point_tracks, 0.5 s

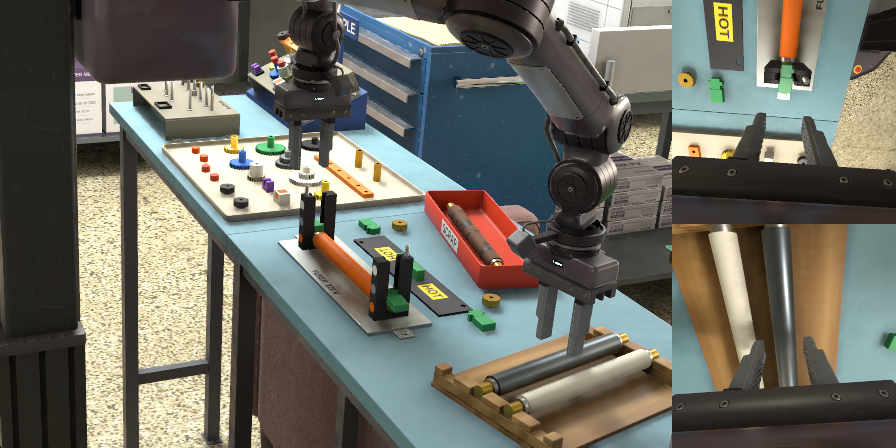R 280 141 1402, -6 92 38, -61 -33 72, 41. L -41 -101 1763, -6 93 38, -91 10 -40, 38. Base. Camera 706, 6 -93 -37
0: (571.8, 248.1, 1.357)
1: (577.3, 345.8, 1.380)
2: (541.0, 326.2, 1.424)
10: (312.7, 84.9, 1.718)
11: (291.8, 160.5, 1.751)
12: (325.5, 157.5, 1.774)
base: (0.000, 0.000, 0.000)

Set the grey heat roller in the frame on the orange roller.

0: (568.8, 269.1, 1.368)
1: (574.0, 365.8, 1.391)
2: (538.2, 345.5, 1.435)
10: (312.8, 84.9, 1.718)
11: (291.9, 160.5, 1.751)
12: (325.6, 157.5, 1.774)
